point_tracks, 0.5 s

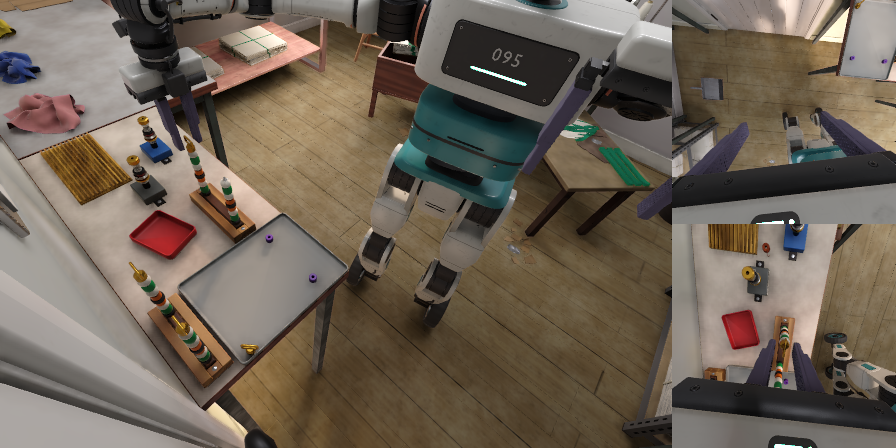R -312 -178 699, -8 61 79, 70 -53 48, 30. L 316 -51 416, -8 61 79, -87 -43 25, 128. Base. Camera 667, 8 -61 -79
0: (168.3, 84.9, 0.604)
1: (175.4, 143.2, 0.687)
2: (197.2, 133.4, 0.711)
10: (671.3, 95.0, 0.321)
11: (527.5, 159.7, 0.434)
12: (652.4, 207.1, 0.398)
base: (0.000, 0.000, 0.000)

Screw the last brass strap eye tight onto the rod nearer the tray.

0: (171.4, 83.4, 0.608)
1: (175.7, 142.6, 0.688)
2: (201.8, 130.9, 0.717)
10: (671.1, 94.7, 0.321)
11: (527.3, 159.5, 0.434)
12: (652.2, 206.9, 0.398)
base: (0.004, 0.000, 0.000)
